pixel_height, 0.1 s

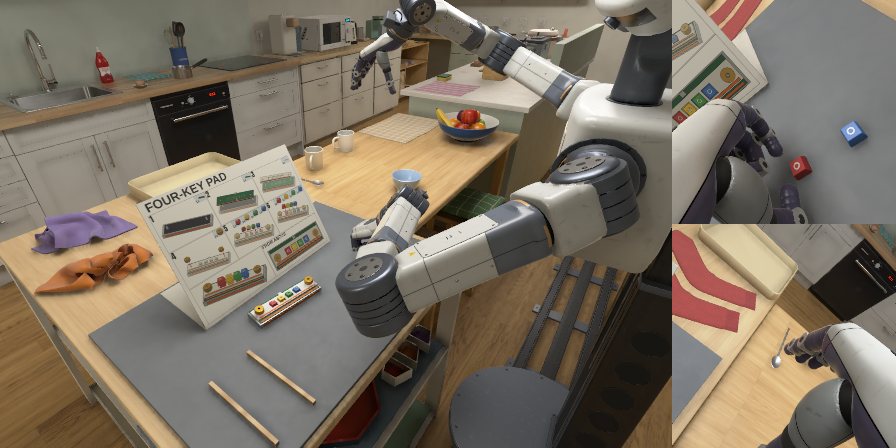R 93 232 1065, 0 100 0, -83 0 56, 96, tips 15 -12 123, 21 106 124, 4 106 125, -13 107 122, -28 104 102. L 74 601 803, 0 100 0, 77 0 -64, 15, tips 17 -26 107, 17 -69 108, 7 -43 74, -10 -40 66, -21 -39 60. Base. Camera 633, -1 53 85, 100 3 0

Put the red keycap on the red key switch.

R372087402 L367258016500500500501t500500500i500500500m500500500r500500500l499500499
